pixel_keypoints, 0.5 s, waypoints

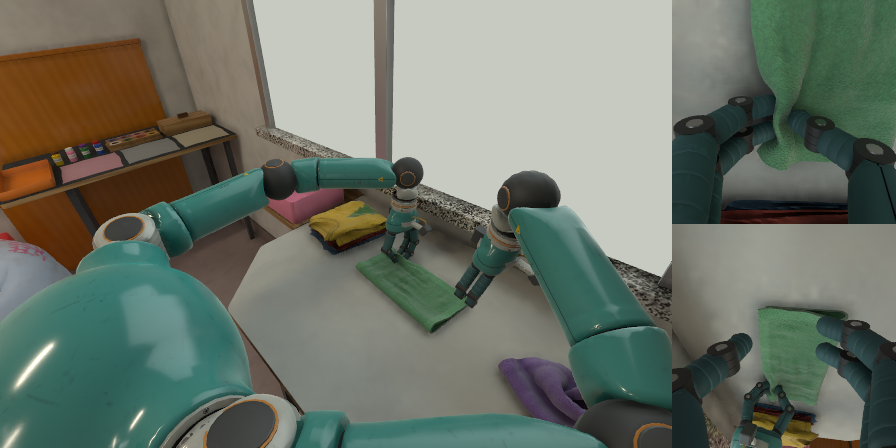R 270 116 635, 4 65 76, -75 52 -40, 50, tips 0 -34 145, 12 33 147, -12 33 146. L 163 86 884, 1 86 51, -82 30 -49, 7, tips 0 12 143, 12 -12 145, -12 -12 145. Base. Camera 598, -8 -83 -56

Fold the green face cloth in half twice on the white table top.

R662533500652573502629607498t500499500i500500499m500500499 L564488499558549502562546497t500494499i500507499m500506499
